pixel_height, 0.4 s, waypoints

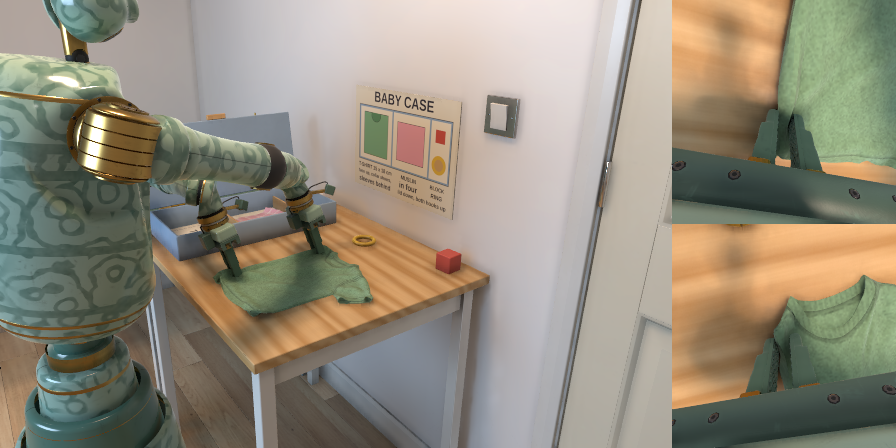R -49 565 1296, 31 95 1, 55 -16 -82, 14. L -241 564 1163, 29 96 0, 54 -17 -83, 14. Base. Camera 592, 0 36 93, 100 0 0

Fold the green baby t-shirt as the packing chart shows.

R316246028500500500508 L233268029500500500508 B500500500
